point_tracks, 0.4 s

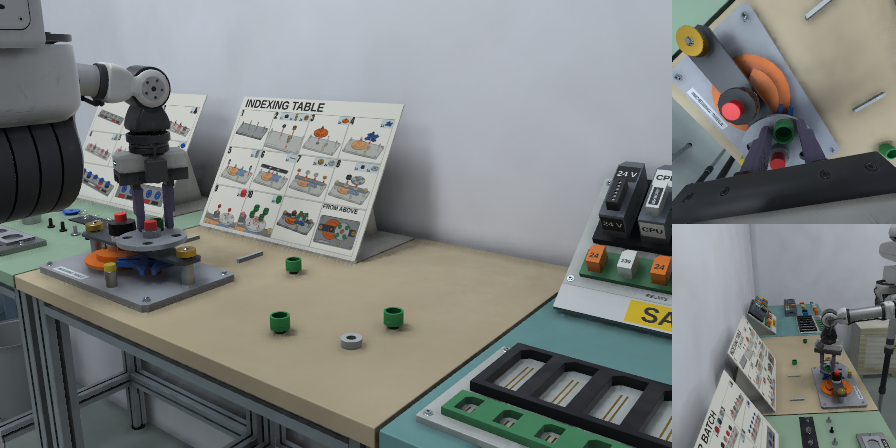R -304 -3 1110, 0 96 29, 87 -14 47, 35. Base. Camera 368, -2 -97 -26
0: (148.5, 150.7, 1.076)
1: (137.7, 223.6, 1.097)
2: (170.5, 219.1, 1.123)
base: (0.000, 0.000, 0.000)

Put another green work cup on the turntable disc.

0: (148.3, 142.5, 1.072)
1: (135.7, 216.1, 1.092)
2: (172.1, 211.2, 1.121)
